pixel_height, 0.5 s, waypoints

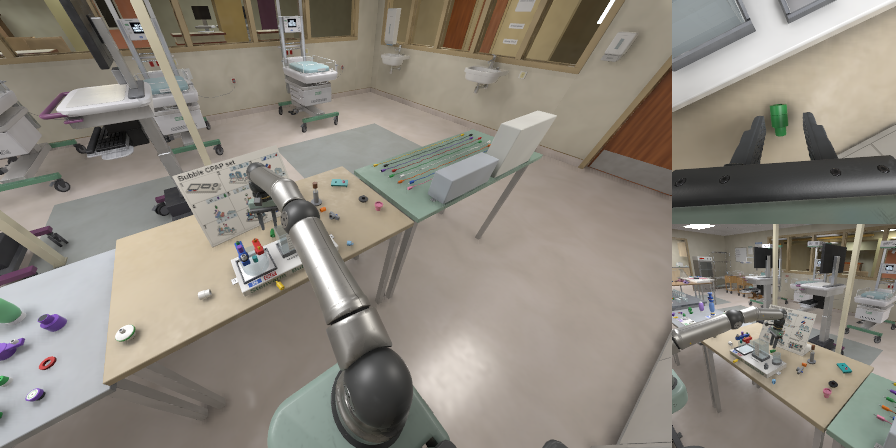R -278 653 665, 5 96 -27, -98 -1 -22, 40. Base. Camera 706, 0 69 72, 100 0 0

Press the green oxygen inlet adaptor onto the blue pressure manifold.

R268225053500500500500 B500496500
